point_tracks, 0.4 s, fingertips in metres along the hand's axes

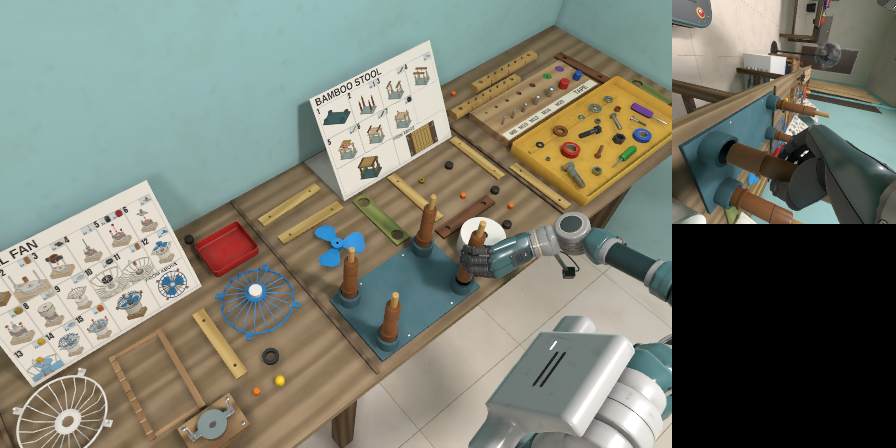R 309 74 1248, -62 -12 77, -65 62 -43, 24, tips 16 27 124, 21 67 126, 4 65 125, -12 61 121, -28 62 109. Base. Camera 1181, 0 -61 -80
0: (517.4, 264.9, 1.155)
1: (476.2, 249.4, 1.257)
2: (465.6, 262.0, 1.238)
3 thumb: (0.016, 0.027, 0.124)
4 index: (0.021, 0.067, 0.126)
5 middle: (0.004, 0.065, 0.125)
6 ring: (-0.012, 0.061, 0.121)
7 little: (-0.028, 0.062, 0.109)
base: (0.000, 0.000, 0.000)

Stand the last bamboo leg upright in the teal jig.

0: (516.2, 266.0, 1.158)
1: (473.5, 252.3, 1.257)
2: (466.4, 260.8, 1.245)
3 thumb: (0.018, 0.059, 0.112)
4 index: (0.020, 0.045, 0.118)
5 middle: (0.005, 0.056, 0.122)
6 ring: (-0.012, 0.058, 0.120)
